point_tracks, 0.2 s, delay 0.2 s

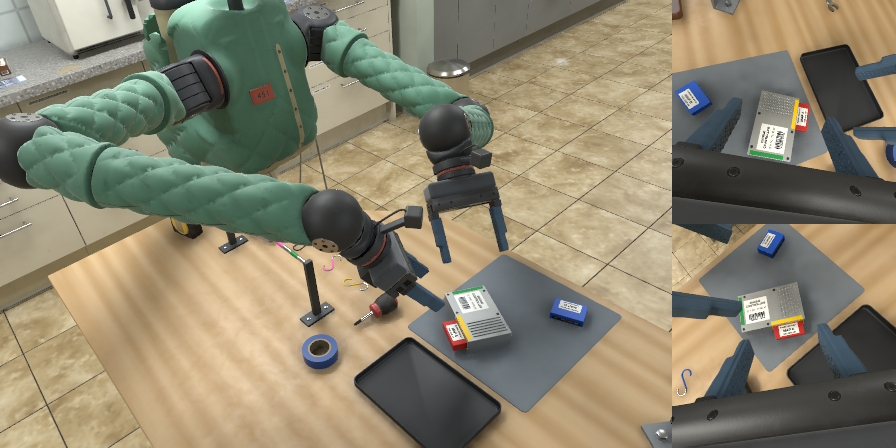R 143 98 869, 71 49 50, 17 57 -80, 69. L 227 43 909, 21 97 -13, -98 20 -8, 86. Camera 749, -11 -80 -59
0: (374.4, 249.5, 0.809)
1: (417.9, 267.3, 0.904)
2: (435.1, 304.6, 0.833)
10: (456.1, 179.0, 0.924)
11: (442.2, 255.6, 0.905)
12: (504.2, 242.5, 0.913)

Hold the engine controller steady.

done
